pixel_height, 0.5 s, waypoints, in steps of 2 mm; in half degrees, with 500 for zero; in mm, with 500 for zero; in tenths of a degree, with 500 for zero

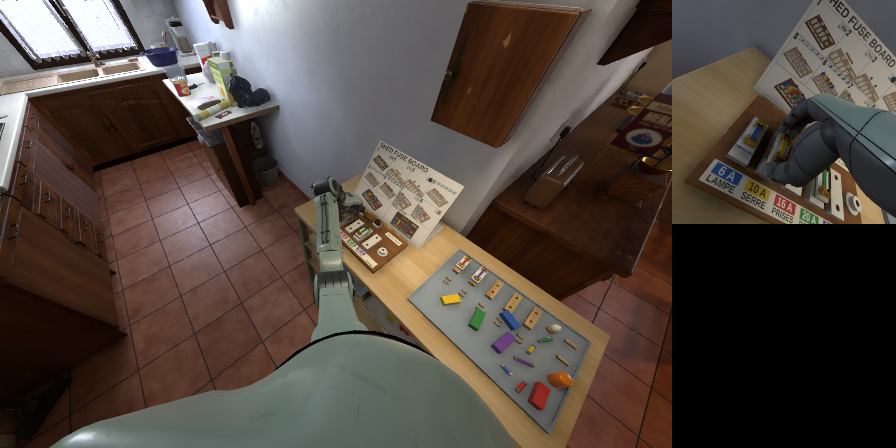R 48 729 678, 0 100 0, 78 0 63, 56, tips 21 19 149, 31 93 150, 9 94 149, -14 52 67. Base. Camera 1614, 0 76 65, 100 0 0

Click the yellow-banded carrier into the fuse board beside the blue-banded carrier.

R346216433499499500486t503533492i498482497m499485496r500499500 B500500500
